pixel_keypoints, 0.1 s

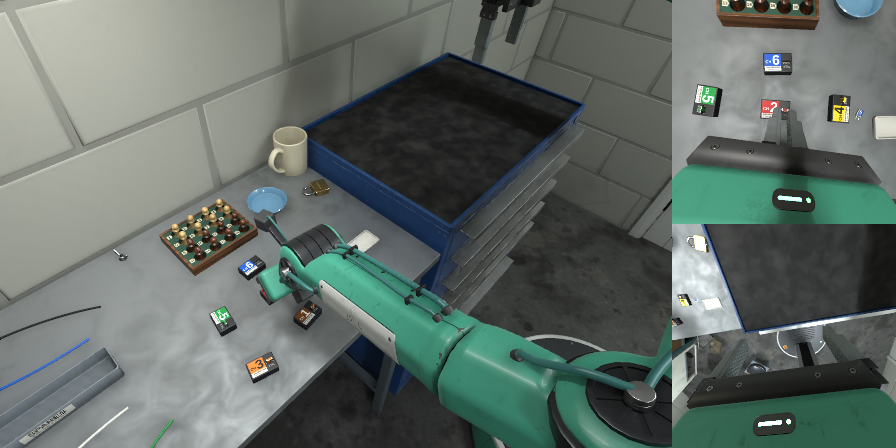R 290 -323 740, -2 69 72, 70 -50 51, 110. L -96 108 740, -32 31 90, 81 -40 43, 10. Camera 1545, 3 -69 -72

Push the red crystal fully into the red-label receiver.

R681130500640248500675218500 L464567507452585503441594505
